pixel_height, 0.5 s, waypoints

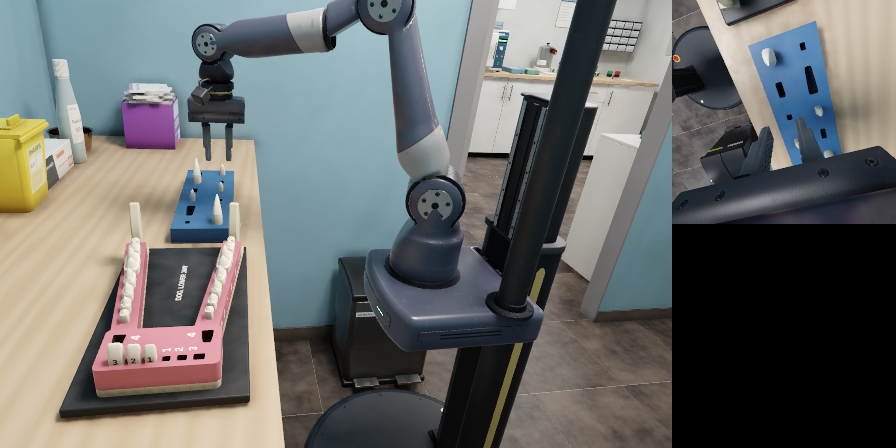R -228 301 959, 0 100 0, -99 0 -17, 31. Base. Camera 453, 3 42 91, 100 -8 0

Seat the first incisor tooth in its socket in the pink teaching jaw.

R219154124500498500500 B500500500
